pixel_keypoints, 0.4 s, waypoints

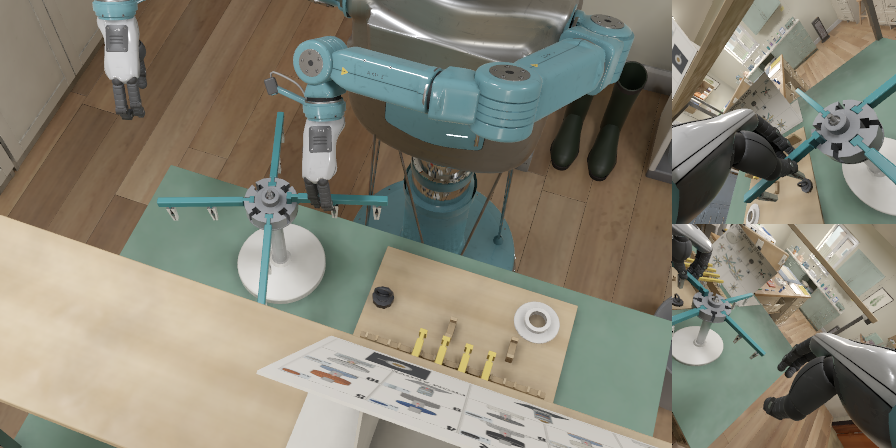R -318 -206 1367, 2 51 86, -4 86 -51, 44, tips 15 17 124, 22 76 125, 4 76 125. L -23 -47 1367, 8 58 81, 3 -81 58, 7, tips 14 -37 125, 22 -59 127, 4 -59 128. Base. Camera 1400, -2 -51 -86

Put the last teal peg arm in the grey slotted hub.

R286232500t500499500i500500500m500500500 L477385504485450502484464505t500488496i499506498m500507497 B500500500
